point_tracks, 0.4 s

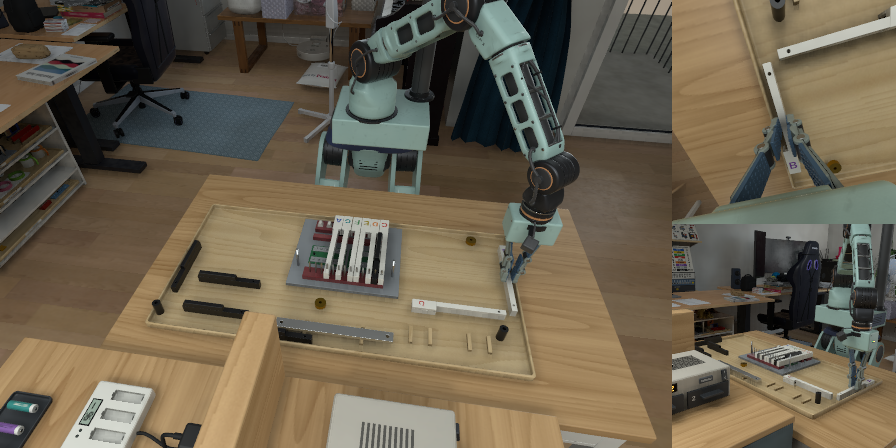R 399 112 970, 0 74 68, -99 -10 10, 11. Base. Camera 779, 0 -74 -68
0: (525.3, 234.3, 0.889)
1: (516.1, 272.8, 0.968)
2: (502.3, 271.3, 0.971)
base: (0.000, 0.000, 0.000)

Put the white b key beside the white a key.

0: (521.3, 213.9, 0.857)
1: (509.7, 255.1, 0.937)
2: (500.4, 254.1, 0.939)
